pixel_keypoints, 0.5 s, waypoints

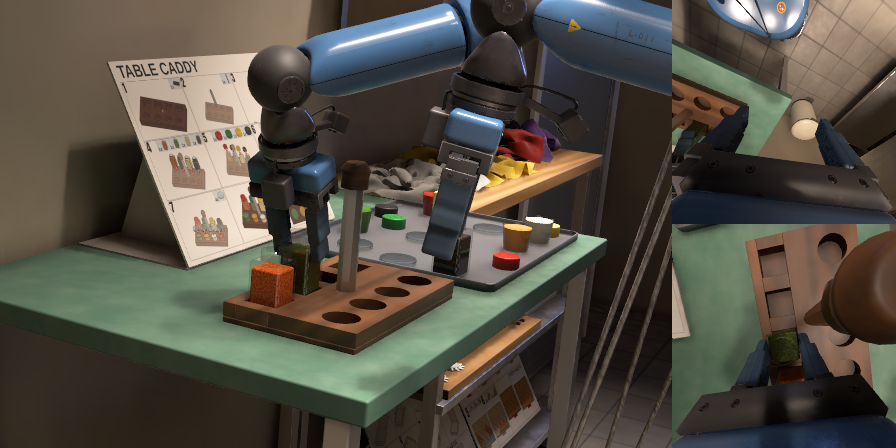R -43 27 1374, 9 85 52, 88 18 -44, 41. L 107 8 1092, -25 94 25, -20 20 -96, 94. Base. Camera 422, 8 -97 -23

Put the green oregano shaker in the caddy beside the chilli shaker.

R453416501437535504491553499 L642335500 B500500500
